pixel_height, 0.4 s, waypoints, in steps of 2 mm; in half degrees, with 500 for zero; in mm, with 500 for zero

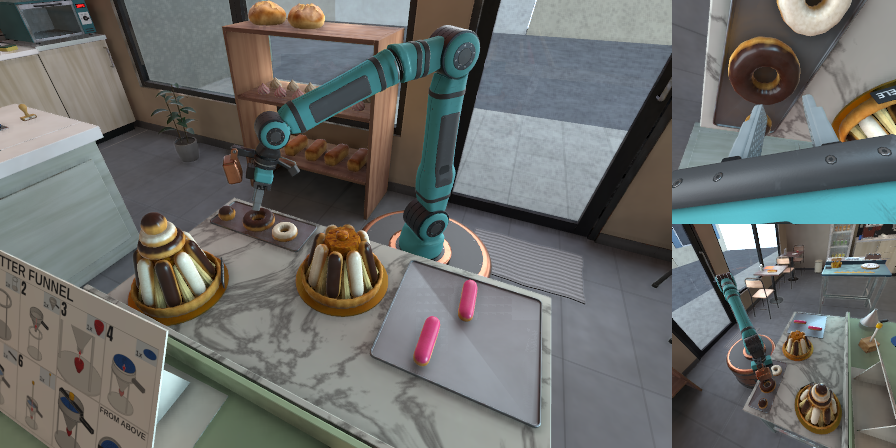R -239 572 831, -31 94 -12, 20 -6 -98, 42. Camera 1444, 0 62 78, 100 0 0

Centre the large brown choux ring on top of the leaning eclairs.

R255206421504496515500
